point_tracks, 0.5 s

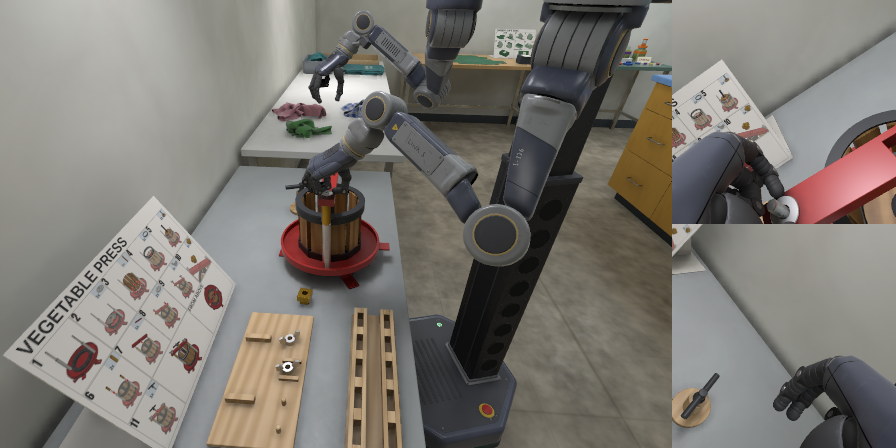R -25 -408 1165, -1 84 55, -95 16 -26, 46, tips 15 16 124, 24 77 125, 7 77 125, -10 40 66, -22 39 60. L -22 -66 823, 0 76 65, 100 5 -5, 12, tips 18 -27 107, 17 -64 108, 6 -45 65, -10 -42 57, -22 -41 52. Base. Camera 666, 1 -83 -55
0: (327.2, 56.5, 1.099)
1: (336.8, 96.2, 1.174)
2: (317.3, 97.6, 1.157)
3: (0.015, 0.016, 0.124)
4: (0.024, 0.077, 0.125)
5: (0.007, 0.077, 0.125)
6: (-0.010, 0.040, 0.066)
7: (-0.022, 0.039, 0.060)
10: (324.6, 147.0, 0.745)
11: (332.6, 194.5, 0.822)
12: (318.5, 193.9, 0.824)
13: (0.018, -0.027, 0.107)
14: (0.017, -0.064, 0.108)
15: (0.006, -0.045, 0.065)
16: (-0.010, -0.042, 0.057)
17: (-0.022, -0.041, 0.052)
base: (0.000, 0.000, 0.000)

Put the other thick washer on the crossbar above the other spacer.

0: (327.2, 56.6, 1.100)
1: (336.8, 96.3, 1.174)
2: (317.3, 97.6, 1.157)
7: (-0.021, 0.039, 0.060)
10: (324.4, 148.0, 0.745)
11: (329.7, 195.3, 0.822)
12: (321.0, 194.9, 0.823)
13: (0.018, -0.030, 0.106)
14: (0.018, -0.059, 0.106)
16: (-0.010, -0.043, 0.057)
17: (-0.021, -0.041, 0.052)
